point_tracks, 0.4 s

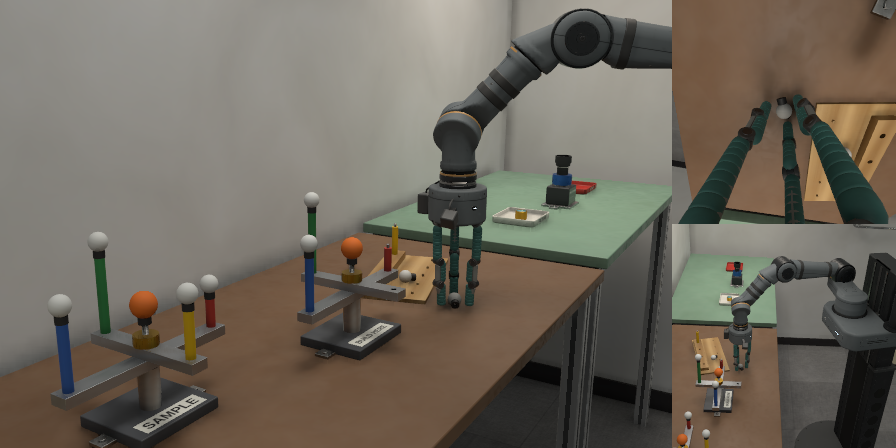R 213 127 1301, 1 97 23, -91 11 -41, 41. Base. Camera 1253, 0 -97 -24
0: (455.6, 228.8, 1.274)
1: (467.9, 291.4, 1.314)
2: (439.5, 296.3, 1.289)
base: (0.000, 0.000, 0.000)

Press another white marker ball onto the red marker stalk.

0: (455.8, 230.3, 1.275)
1: (458.7, 294.4, 1.307)
2: (449.0, 296.0, 1.298)
